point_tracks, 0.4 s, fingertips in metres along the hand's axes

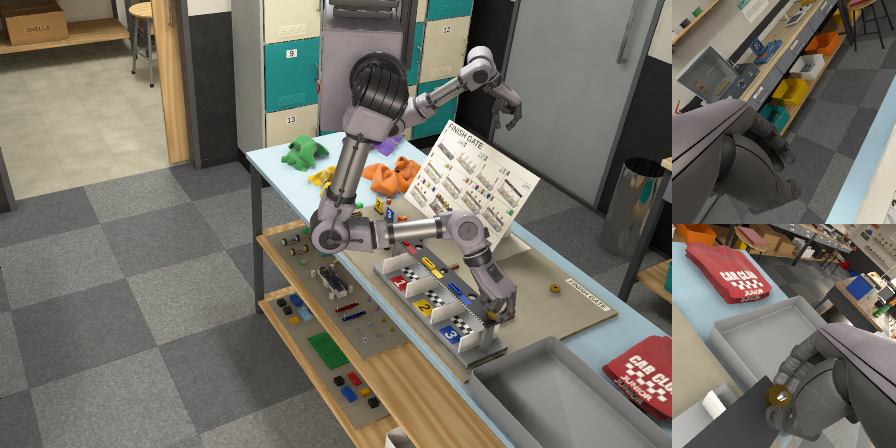R 374 206 1559, -4 82 57, 75 41 -52, 22, tips 15 28 124, 22 65 125, 5 65 125, -12 42 56, -27 39 52. L 521 -307 2036, -4 82 57, -100 -4 -2, 17, tips 15 -31 124, 22 -62 126, 5 -63 125, -11 -40 66, -27 -38 59. Base. Camera 1203, 4 -82 -57
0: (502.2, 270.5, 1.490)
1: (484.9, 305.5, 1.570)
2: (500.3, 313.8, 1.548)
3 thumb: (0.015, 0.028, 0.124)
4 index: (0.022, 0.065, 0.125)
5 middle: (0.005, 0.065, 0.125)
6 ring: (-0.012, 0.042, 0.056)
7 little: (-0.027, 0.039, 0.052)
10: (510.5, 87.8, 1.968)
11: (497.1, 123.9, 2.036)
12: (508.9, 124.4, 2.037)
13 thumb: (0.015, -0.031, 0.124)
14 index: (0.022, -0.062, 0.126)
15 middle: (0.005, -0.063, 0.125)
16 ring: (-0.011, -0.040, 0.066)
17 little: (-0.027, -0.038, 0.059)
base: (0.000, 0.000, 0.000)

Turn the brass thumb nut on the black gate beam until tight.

0: (503.0, 270.3, 1.490)
1: (492.2, 306.0, 1.569)
2: (494.1, 313.6, 1.547)
3 thumb: (0.016, 0.039, 0.121)
4 index: (0.022, 0.062, 0.124)
5 middle: (0.005, 0.059, 0.122)
6 ring: (-0.012, 0.043, 0.056)
7 little: (-0.027, 0.040, 0.050)
10: (510.6, 87.9, 1.968)
11: (497.1, 123.9, 2.036)
12: (509.0, 124.4, 2.036)
15 middle: (0.005, -0.063, 0.126)
